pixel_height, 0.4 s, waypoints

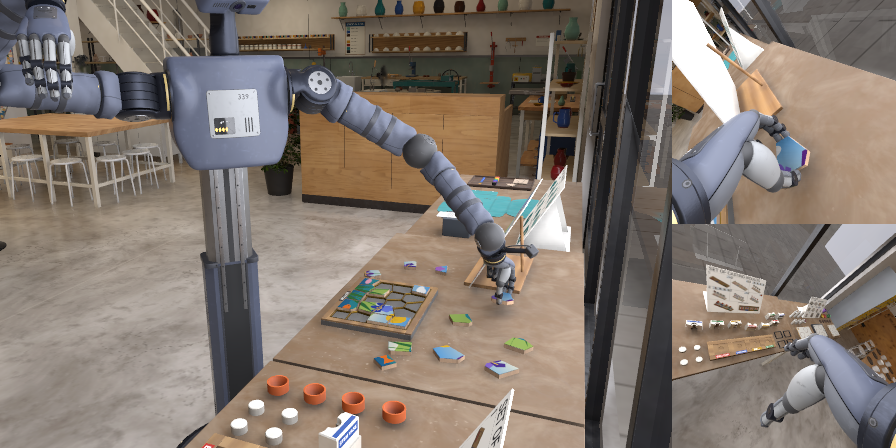R -445 57 958, 0 100 0, 35 0 -94, 96, tips 15 -12 123, 21 106 124, 4 106 125, -13 107 122, -28 104 102. L 447 648 1428, 1 100 0, -54 1 -84, 52, tips 15 -12 124, 24 -79 126, 7 -79 126, -10 -41 58, -21 -41 52. Camera 696, 0 29 96, 100 1 0

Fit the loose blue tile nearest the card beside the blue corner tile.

R064088639500501500500 L480282078500536501486t500493500i500503500m500504499r499499499l500501500
